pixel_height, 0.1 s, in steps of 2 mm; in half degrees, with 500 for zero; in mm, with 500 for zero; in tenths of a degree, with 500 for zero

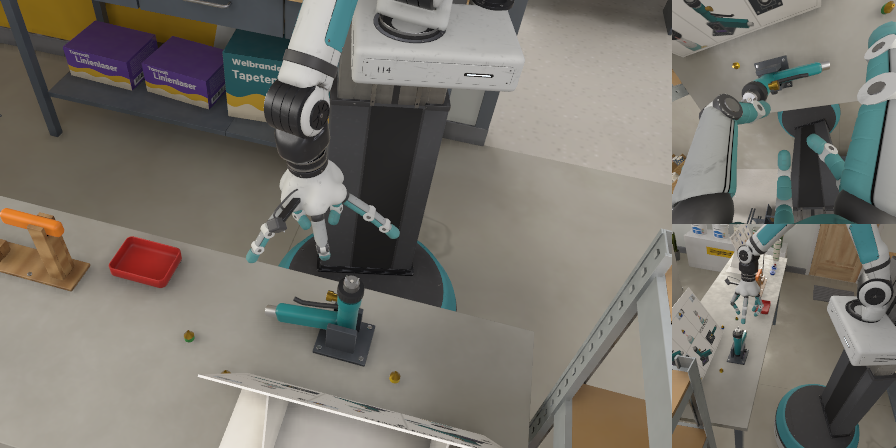R 19 732 652, 17 99 -1, -13 3 99, 62, tips 0 -39 147, 113 -37 129, 23 32 147, -23 32 147, -113 -37 129. Base. Camera 1779, 4 73 68, 100 -6 0

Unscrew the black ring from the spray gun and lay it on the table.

R339249520502506511501t500500500i500500500m501501500r499501500l500500500 B500500500
